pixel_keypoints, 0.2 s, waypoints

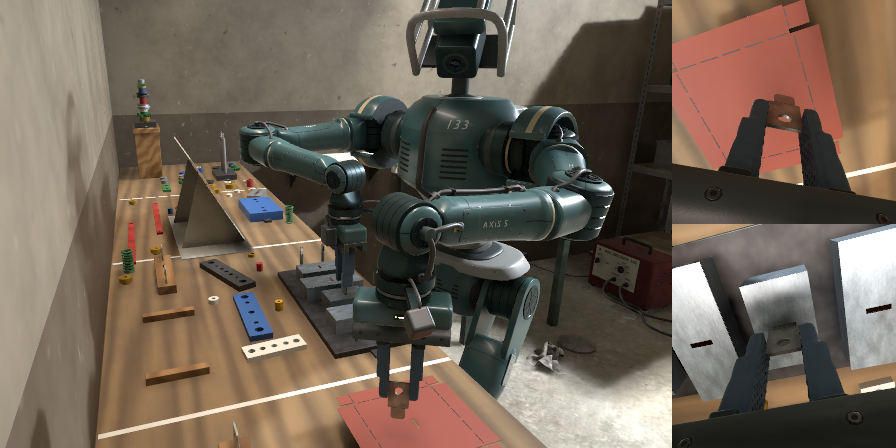R 17 109 1038, 0 95 30, 36 28 -89, 25. L 77 199 625, 0 95 30, -99 -5 16, 25. Base. Camera 1344, 1 -95 -30

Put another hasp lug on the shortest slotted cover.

R508498502505579491510585512 L566607500553738497570741503 B500500500
